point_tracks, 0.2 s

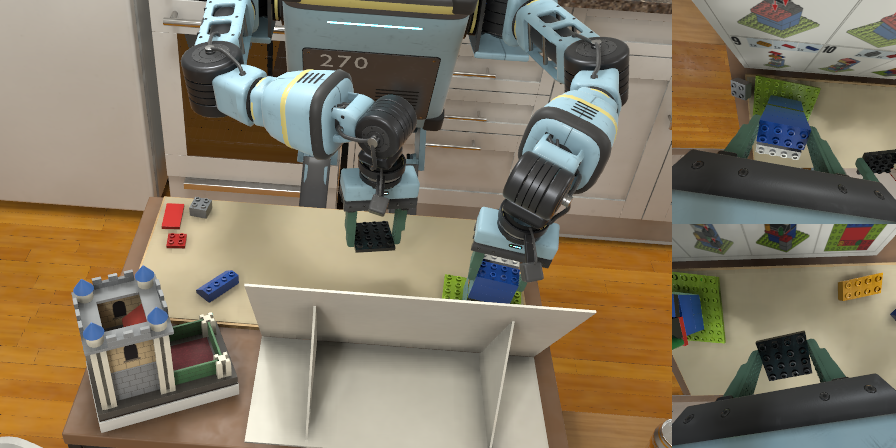R 59 19 1276, -5 75 66, -99 5 -14, 63. L 242 78 1210, -9 62 78, -97 -23 6, 63. Base. Camera 956, 5 -76 -65
0: (379.5, 175.0, 1.197)
1: (398.2, 233.6, 1.282)
2: (346.7, 236.6, 1.270)
10: (518.6, 226.2, 1.116)
11: (469.6, 268.9, 1.212)
12: (524.0, 281.8, 1.207)
base: (0.000, 0.000, 0.000)

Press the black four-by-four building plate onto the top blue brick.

0: (380.4, 168.7, 1.188)
1: (396.1, 228.4, 1.272)
2: (350.3, 231.0, 1.262)
10: (517.7, 228.3, 1.118)
11: (475.3, 272.1, 1.214)
12: (517.7, 282.0, 1.210)
